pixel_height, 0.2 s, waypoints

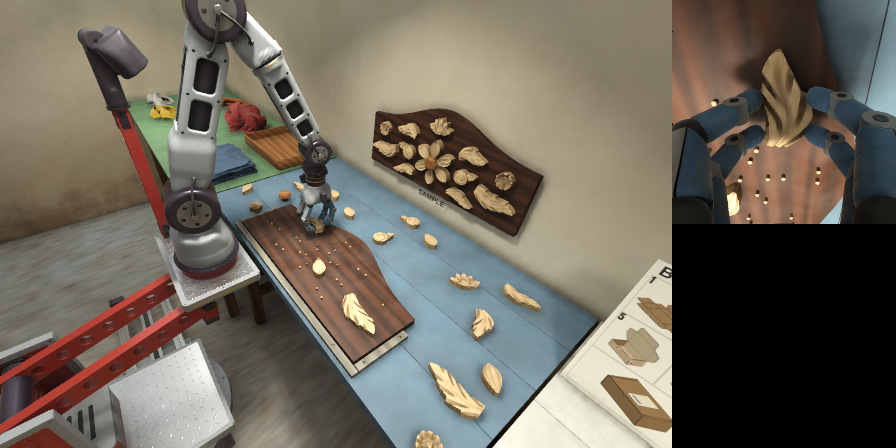R -55 611 817, -1 100 1, 83 0 56, 36, tips 18 -25 147, 18 27 147, -18 27 146, -18 -27 146. Base. Camera 669, 1 60 80, 100 -1 0

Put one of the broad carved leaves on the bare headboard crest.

R315222054500500500485t500510497i500486496m500486496r500513496 B500500500
